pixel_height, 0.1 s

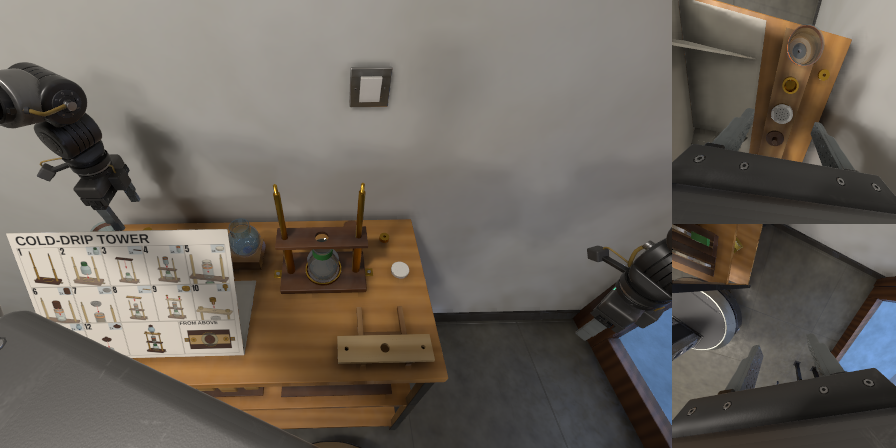R 518 621 271, 0 100 0, 81 0 59, 62. L -485 546 508, 0 100 0, -2 0 100, 80. Base. Head 21 49. Camera 744, 0 76 65, 100 0 0

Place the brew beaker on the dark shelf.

R593322123 L107213181500500501500 B500500500
